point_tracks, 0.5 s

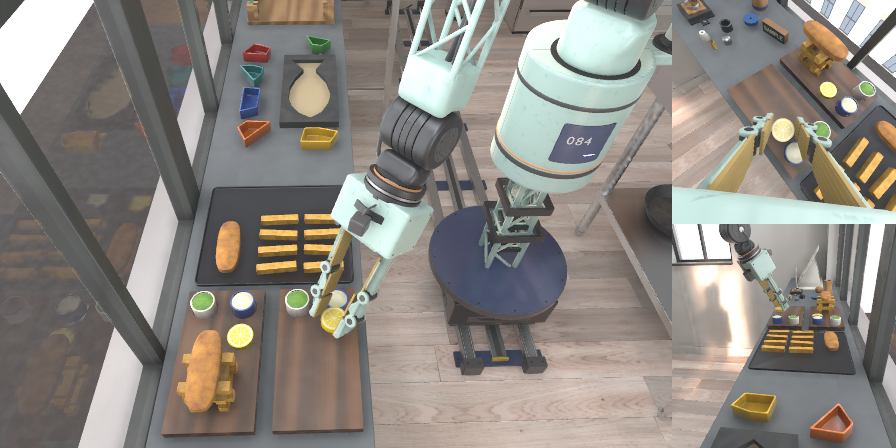R -4 150 801, -36 83 43, -71 -54 44, 44. Camera 793, 1 -64 -76
0: (359.6, 255.1, 0.749)
1: (346.2, 323.7, 0.786)
2: (319.3, 300.0, 0.815)

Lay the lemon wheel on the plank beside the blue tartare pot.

0: (363.2, 263.8, 0.755)
1: (349.9, 331.8, 0.792)
2: (323.1, 308.5, 0.820)
